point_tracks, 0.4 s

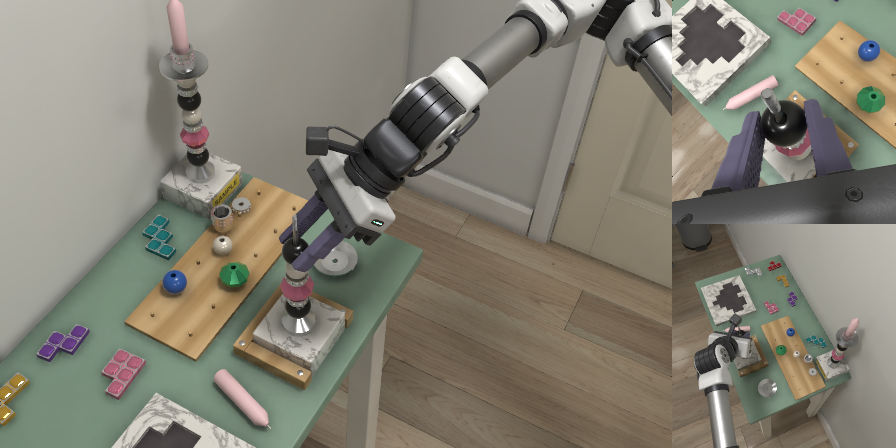R -45 29 1020, -64 66 38, -40 -71 57, 32. Camera 977, 1 -66 -75
0: (363.3, 178.6, 0.975)
1: (305.1, 264.0, 1.006)
2: (288.8, 232.1, 1.035)

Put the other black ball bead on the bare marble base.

0: (363.3, 180.2, 0.977)
1: (306.9, 268.6, 1.005)
2: (287.4, 230.6, 1.040)
